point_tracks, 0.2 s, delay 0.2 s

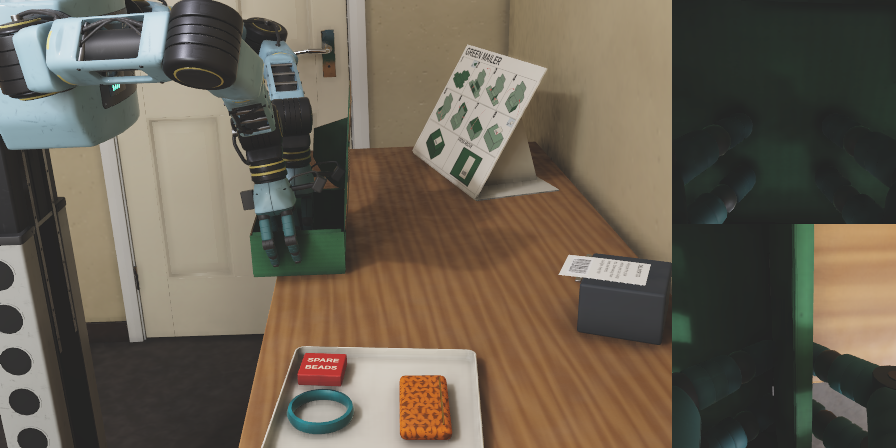R -83 56 1319, 19 96 19, -3 20 -98, 3, tips 19 -9 126, 19 10 127, -19 10 127, -19 -9 126. L -68 17 1470, 5 94 33, 0 33 -94, 39, tips 19 30 131, 19 -26 131, -19 -26 131, -19 28 131. Base. Camera 534, -5 -94 -34
0: (271.0, 186.6, 1.296)
1: (286.2, 254.4, 1.330)
2: (285.0, 257.7, 1.308)
3: (0.019, -0.009, 0.126)
4: (0.019, 0.010, 0.127)
5: (-0.019, 0.010, 0.127)
6: (-0.019, -0.009, 0.126)
10: (294.3, 170.1, 1.430)
11: (297.9, 237.4, 1.442)
12: (299.1, 226.5, 1.498)
13: (0.019, 0.030, 0.131)
14: (0.019, -0.026, 0.131)
15: (-0.019, -0.026, 0.131)
16: (-0.019, 0.028, 0.131)
base: (0.000, 0.000, 0.000)

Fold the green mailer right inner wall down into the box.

0: (272.5, 192.8, 1.298)
1: (287.3, 260.8, 1.330)
2: (286.2, 263.6, 1.310)
3: (0.019, 0.003, 0.121)
4: (0.019, -0.013, 0.114)
5: (-0.019, -0.012, 0.114)
6: (-0.019, 0.012, 0.114)
10: (294.7, 176.0, 1.437)
11: (297.8, 244.3, 1.443)
12: (299.4, 230.4, 1.512)
13: (0.019, 0.030, 0.132)
14: (0.019, -0.038, 0.133)
15: (-0.019, -0.039, 0.133)
16: (-0.019, 0.024, 0.131)
